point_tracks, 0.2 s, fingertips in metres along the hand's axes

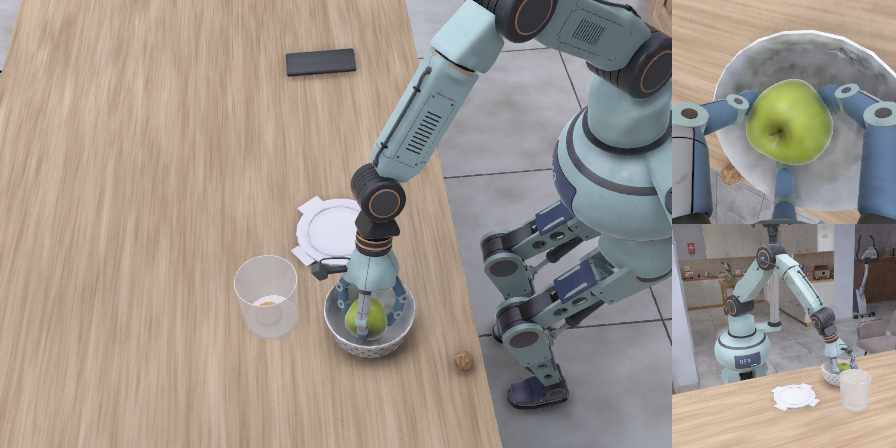R 53 167 1453, -5 86 51, 24 -48 84, 59, tips 0 -33 146, 36 20 147, -32 20 146. Camera 2040, -4 -64 -77
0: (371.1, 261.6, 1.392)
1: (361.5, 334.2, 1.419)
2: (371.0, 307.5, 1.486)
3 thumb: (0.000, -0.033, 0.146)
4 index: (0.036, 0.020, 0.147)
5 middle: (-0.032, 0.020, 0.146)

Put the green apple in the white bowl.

0: (371.3, 266.4, 1.402)
1: (362.5, 335.7, 1.436)
2: (370.1, 314.1, 1.489)
3 thumb: (0.000, -0.019, 0.142)
4 index: (0.015, 0.009, 0.140)
5 middle: (-0.013, 0.010, 0.140)
